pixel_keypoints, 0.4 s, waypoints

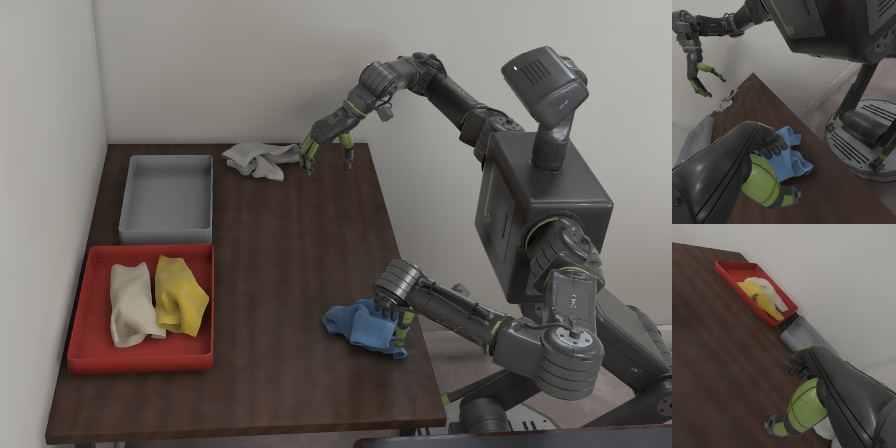R -17 -124 1910, -6 82 57, -94 13 -30, 69, tips 15 5 124, 21 89 125, 4 89 126, -13 90 121, -27 91 108. L 119 193 1604, -5 80 60, -7 59 -80, 53, tips 15 -13 124, 21 -81 126, 4 -81 126, -13 -82 122, -28 -84 109. Base. Camera 1935, 6 -83 -56

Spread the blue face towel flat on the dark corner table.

R495343500i500500500m500499500r500500500l500500500 L569592516559681518567647513t500499500i500500500m500501500r500501500l500501500 B500500500
